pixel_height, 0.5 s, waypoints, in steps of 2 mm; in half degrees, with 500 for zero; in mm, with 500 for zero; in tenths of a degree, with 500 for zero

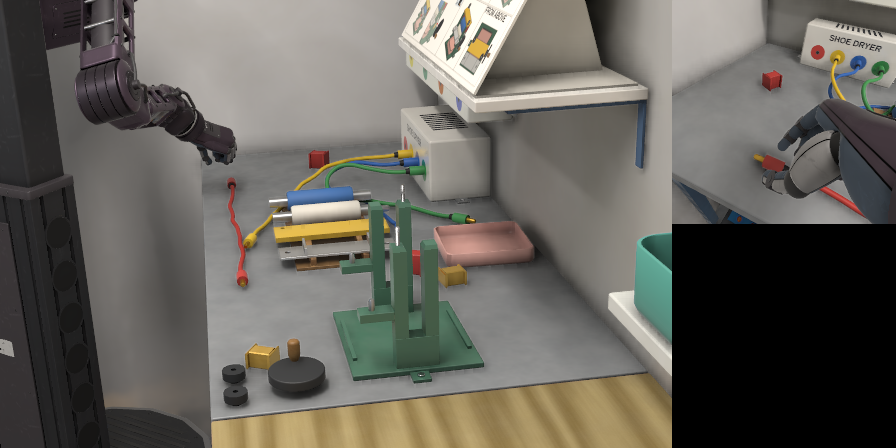R -262 562 1987, -9 84 53, 98 0 18, 14, tips 13 20 104, 13 58 105, 5 36 62, -8 33 56, -18 33 50. Base. Camera 1447, -2 34 94, 100 5 0

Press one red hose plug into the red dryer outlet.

R216160441499499500501t500500500i500500500m500500499r500500500l501500499 B500500500
